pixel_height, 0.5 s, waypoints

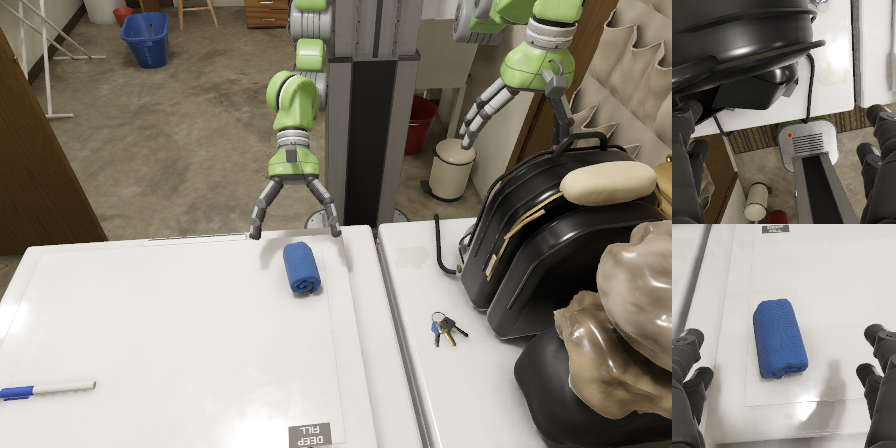R -58 577 549, 5 63 -77, -100 0 -7, 126, tips 18 -72 147, 18 73 146, -18 72 146, -18 -72 146. L 290 395 583, -1 100 -7, -100 0 9, 126, tips 18 74 147, 18 -74 147, -18 -74 147, -18 74 147. Camera 655, 2 71 70, 100 -2 0

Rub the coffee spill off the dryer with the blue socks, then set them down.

R294197135505500500500t500498500i500501500m500501500r500499500 L513139260500500500500
